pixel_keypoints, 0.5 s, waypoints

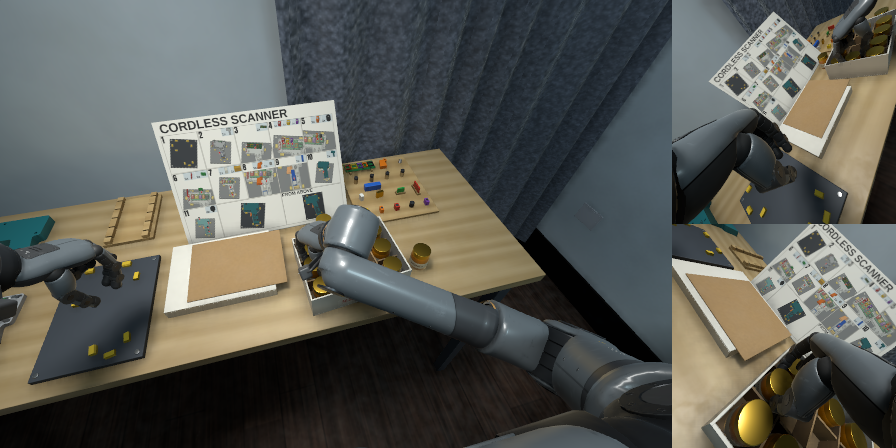R -47 85 663, 1 67 75, -58 -60 55, 20, tips 16 21 123, 26 71 124, 6 45 64, -14 43 56. L -390 110 504, 0 69 73, -29 69 -66, 20, tips 16 -29 123, 25 -65 125, 6 -65 125, -13 -40 67. Base. Camera 611, 0 -67 -74

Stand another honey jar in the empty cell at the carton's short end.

R474505512481565514475553504t500499500i500501500m500500500r500500500 L219527503259609506275583499t500500500i500500500m500500500r500500500 B500500500
